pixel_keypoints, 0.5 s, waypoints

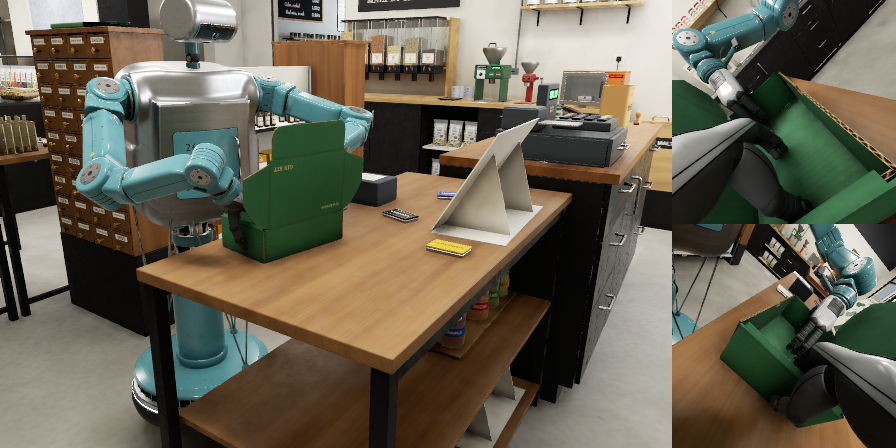R -196 47 1178, -1 96 29, 70 -20 68, 11, tips 16 38 122, 21 64 125, 4 64 124. L -92 21 1303, -1 96 29, 64 -22 73, 70, tips 16 -2 124, 21 -87 125, 4 -87 124. Base. Camera 425, 0 -95 -30

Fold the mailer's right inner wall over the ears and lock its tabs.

R422451521409529504416529499t502519492i499483494m500493497 L463452506474516504451528509t500496501i500499500m500500501 B500500500
